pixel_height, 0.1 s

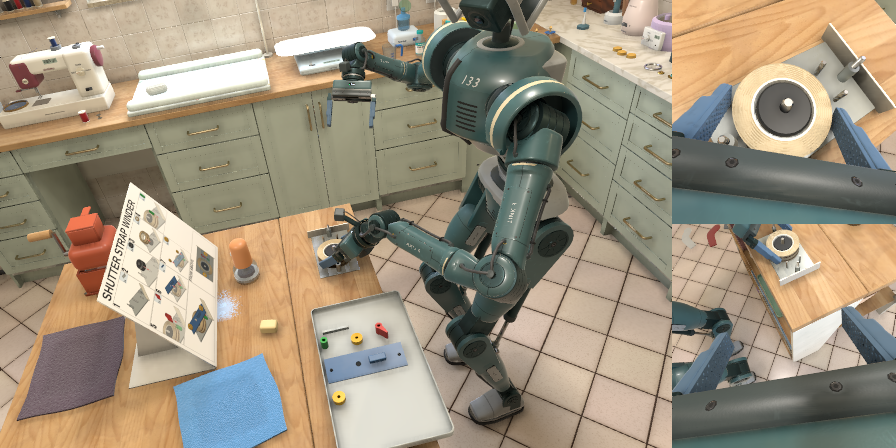R -42 651 1310, -16 68 -72, -99 -11 11, 110. L -111 857 992, -64 66 39, 52 0 85, 100. Base. Camera 880, -8 61 79, 99 13 0

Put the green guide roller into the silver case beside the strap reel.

R349122229 L334250024500500500500
